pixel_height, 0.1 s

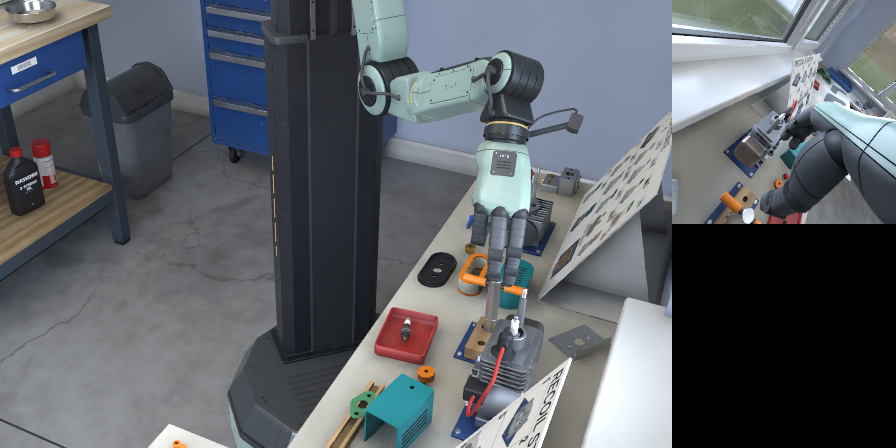R 255 673 986, 1 100 -3, -25 -3 -97, 83, tips 19 5 149, 30 111 150, 8 105 150, -14 48 79. Camera 887, 0 53 85, 100 0 0

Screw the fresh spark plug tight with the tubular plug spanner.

R499251190503518501487t500511500i501503500m500489500r500500500
